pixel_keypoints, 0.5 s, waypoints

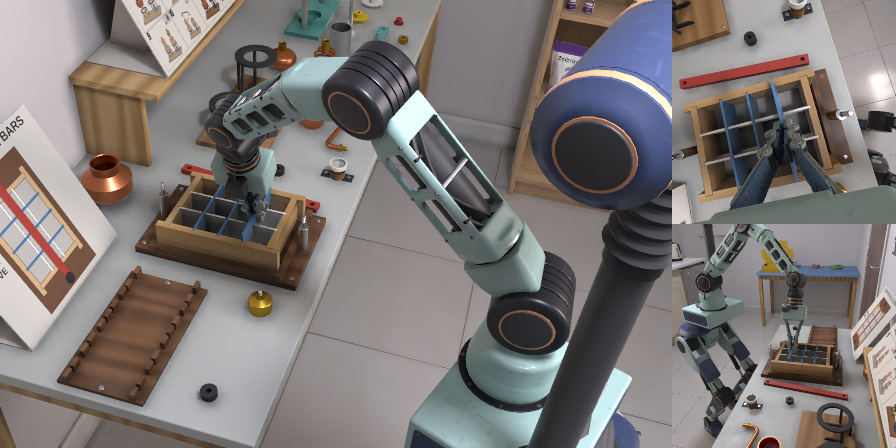R -150 -24 1459, 4 48 88, 96 22 -17, 3. Base. Camera 1807, 6 -74 -67

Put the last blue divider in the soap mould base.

R411437506416486506424489506
